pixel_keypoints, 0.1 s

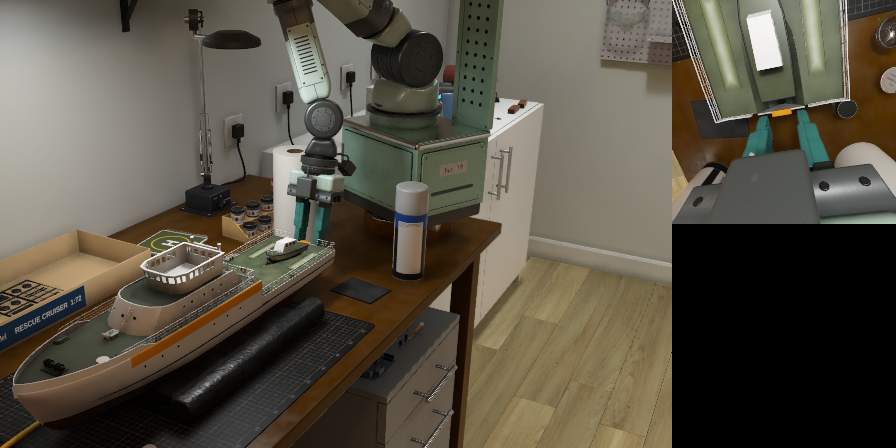R -50 23 1481, -13 98 17, -87 -19 46, 32. Camera 641, 2 -93 -36

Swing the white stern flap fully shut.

R482409498496509494455495506
